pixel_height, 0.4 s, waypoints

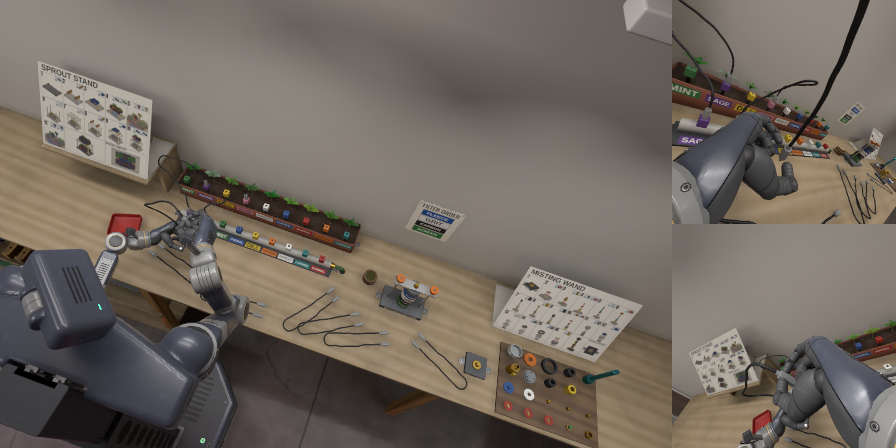R -286 1035 601, -77 39 50, 54 -1 84, 1, tips 19 35 106, 19 57 107, 7 45 63, -10 44 56, -22 42 51. L -322 1315 682, 92 27 -27, -30 6 -95, 18, tips 17 -24 107, 17 -70 108, 6 -43 74, -10 -40 66, -21 -39 59. Base. Camera 1471, 13 85 51, 99 -15 0

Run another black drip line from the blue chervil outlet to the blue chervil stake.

R183219436500501499499t502515493i504484488m500500500r501500499l500500500 L192239155500500500497t500497500i500502500m500500500r500500499l500500500 B500500500
